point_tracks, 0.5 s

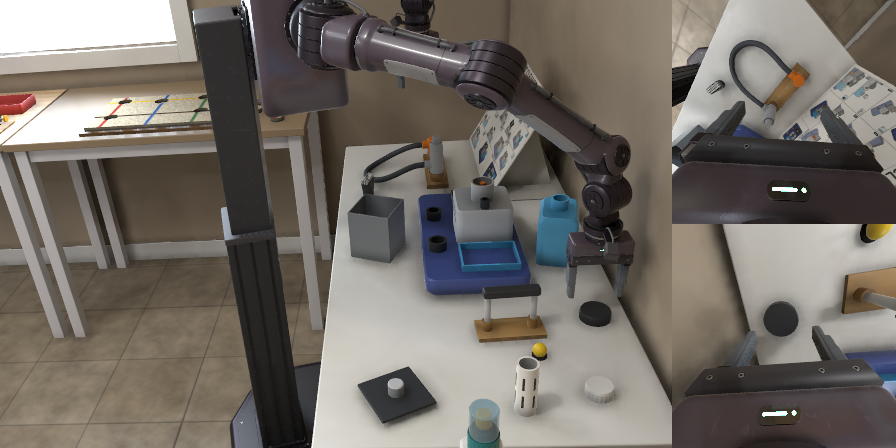R 502 128 1353, 8 87 49, -100 4 9, 80. L 229 -402 1923, 9 87 49, 85 -32 42, 110. Base. Camera 872, -8 -87 -49
0: (600.4, 235.9, 1.293)
1: (620.2, 288.0, 1.348)
2: (567.3, 289.8, 1.357)
10: (416.7, 33.7, 1.864)
11: (436.8, 71.8, 1.950)
12: (399.0, 82.9, 1.895)
base: (0.000, 0.000, 0.000)

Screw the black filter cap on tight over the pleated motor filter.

0: (603.9, 240.6, 1.288)
1: (624.0, 292.7, 1.343)
2: (570.9, 294.6, 1.351)
10: (416.6, 33.7, 1.865)
11: (436.6, 71.8, 1.950)
12: (398.9, 82.9, 1.896)
